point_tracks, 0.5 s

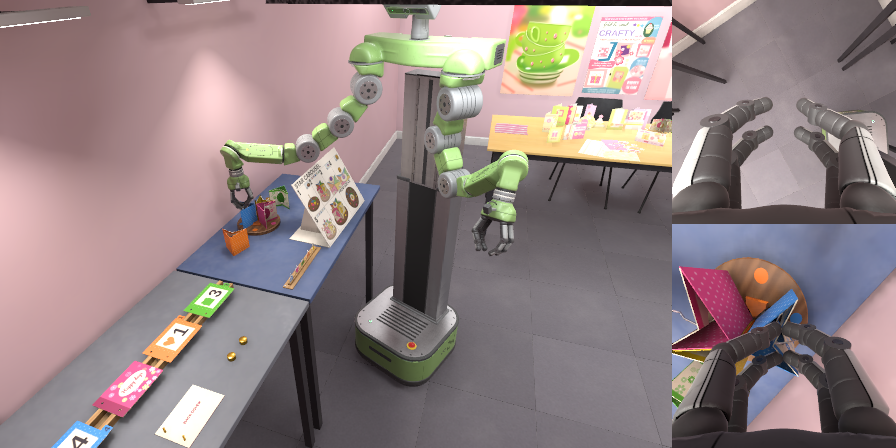R -409 -83 1765, 5 84 53, -97 17 -17, 0, tips 18 -9 145, 18 5 145, -18 6 146, -18 -9 144. L 457 75 1204, -20 96 20, -63 -29 72, 25, tips 18 21 147, 18 -20 146, -18 -20 146, -18 20 146. Base. Camera 952, -4 -85 -53
0: (237.0, 179.7, 1.701)
1: (244.3, 203.9, 1.766)
2: (239.8, 204.6, 1.763)
3: (0.018, -0.009, 0.145)
4: (0.018, 0.005, 0.145)
5: (-0.018, 0.006, 0.146)
6: (-0.018, -0.009, 0.144)
10: (498.8, 209.5, 1.179)
11: (480.7, 245.6, 1.220)
12: (494.2, 250.6, 1.187)
13: (0.018, 0.021, 0.147)
14: (0.018, -0.020, 0.146)
15: (-0.018, -0.020, 0.146)
16: (-0.018, 0.020, 0.146)
base: (0.000, 0.000, 0.000)

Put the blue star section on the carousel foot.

0: (236.2, 179.5, 1.699)
1: (243.5, 203.7, 1.765)
2: (238.9, 204.4, 1.762)
3: (0.018, -0.010, 0.145)
4: (0.018, 0.006, 0.145)
5: (-0.018, 0.007, 0.146)
6: (-0.018, -0.010, 0.145)
10: (498.9, 209.5, 1.179)
11: (480.7, 245.6, 1.220)
12: (494.4, 250.6, 1.187)
14: (0.018, -0.020, 0.147)
15: (-0.018, -0.020, 0.147)
16: (-0.018, 0.020, 0.147)
